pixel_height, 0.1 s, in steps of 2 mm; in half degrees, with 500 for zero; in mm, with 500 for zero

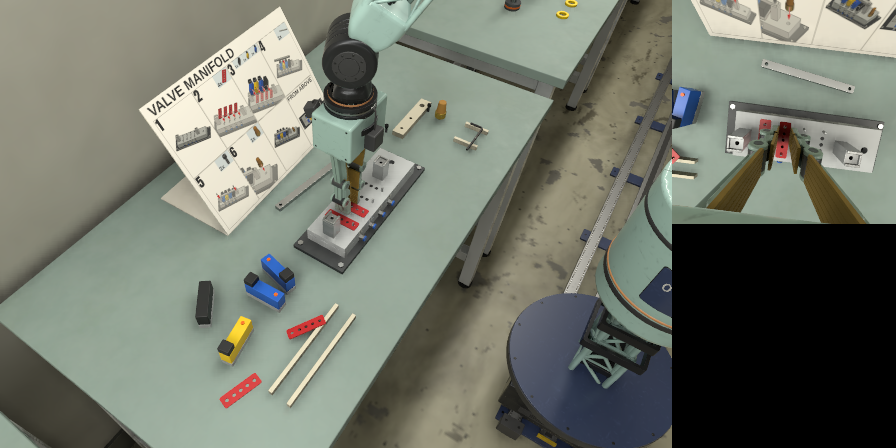R 24 789 702, 0 100 0, 56 0 83, 21. Camera 1733, 0 78 63, 100 0 0

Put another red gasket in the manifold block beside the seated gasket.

R347197472500500500515
